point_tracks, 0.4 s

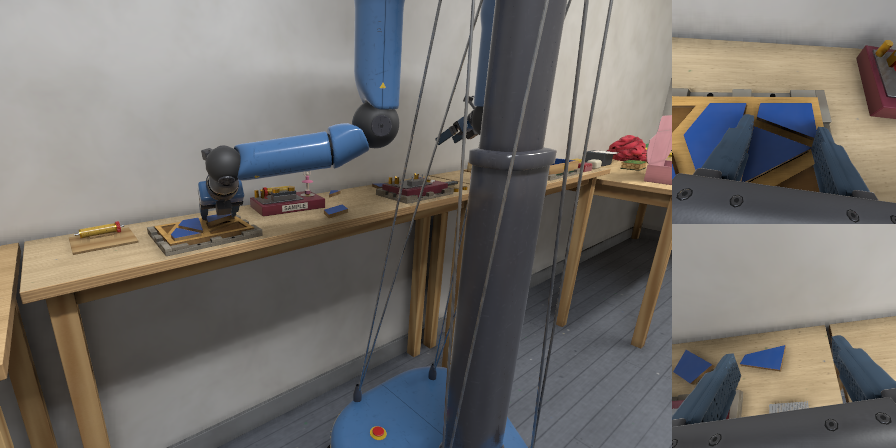R 423 -319 1479, -52 35 78, 77 -19 60, 94. L -295 -31 985, -32 39 86, 91 -12 39, 61. Base. Camera 325, 0 -95 -31
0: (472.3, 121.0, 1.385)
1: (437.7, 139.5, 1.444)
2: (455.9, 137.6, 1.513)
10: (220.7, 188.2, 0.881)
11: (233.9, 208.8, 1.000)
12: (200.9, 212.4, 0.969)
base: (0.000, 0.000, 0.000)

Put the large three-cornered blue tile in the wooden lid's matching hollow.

0: (472.2, 120.9, 1.385)
1: (437.6, 139.4, 1.444)
2: (455.8, 137.5, 1.513)
10: (220.6, 191.4, 0.883)
11: (231.9, 211.9, 1.000)
12: (202.9, 215.1, 0.973)
